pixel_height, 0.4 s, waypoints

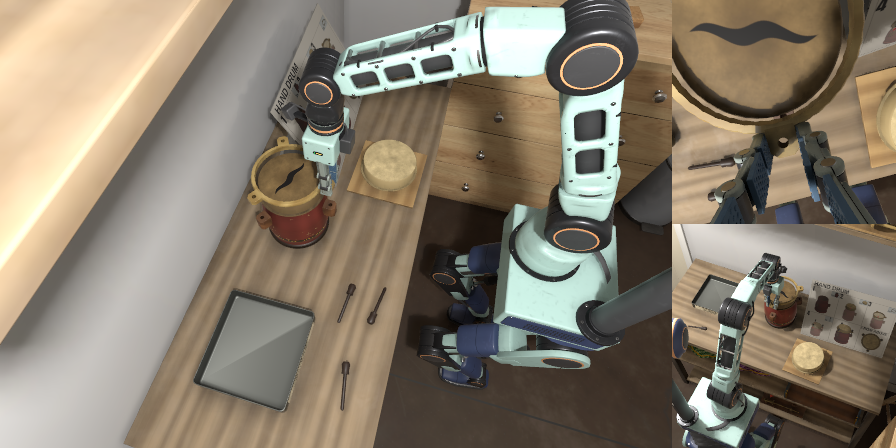R -30 717 499, -1 100 0, 31 0 95, 25. Base. Camera 950, -2 88 48, 100 2 0

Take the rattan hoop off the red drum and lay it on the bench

R334147320500532500475 B500500500
